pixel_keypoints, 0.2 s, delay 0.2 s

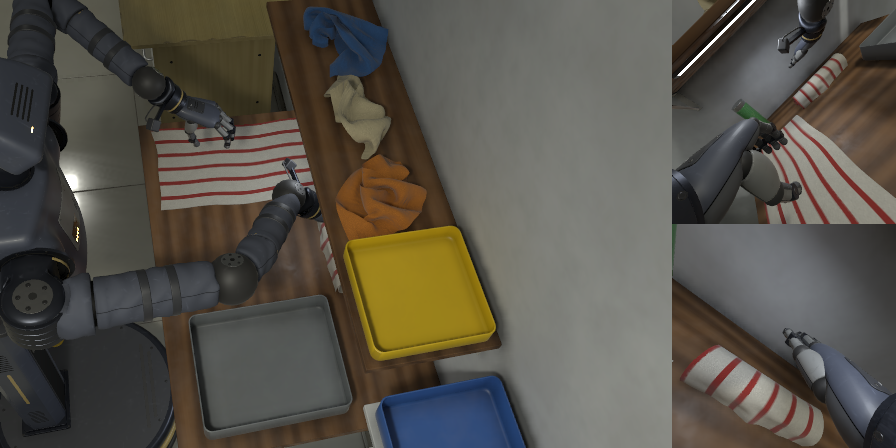R 5 2 1750, 5 50 86, 97 -23 8, 30, tips 56 104 74, 27 144 97, 4 153 102, -18 145 97, -39 123 85. L -304 -199 1768, 5 53 84, -100 1 5, 59, tips 15 -10 124, 21 -84 125, 4 -84 125, -13 -85 121, -27 -87 110. Base. Camera 2424, 12 -53 -84

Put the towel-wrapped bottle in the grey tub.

R499460500488504500514495501t522467520i497488512m500487511r501495506l500499501 L365328500t500500500i500500500m500500500r500500500l500500500 B500500500
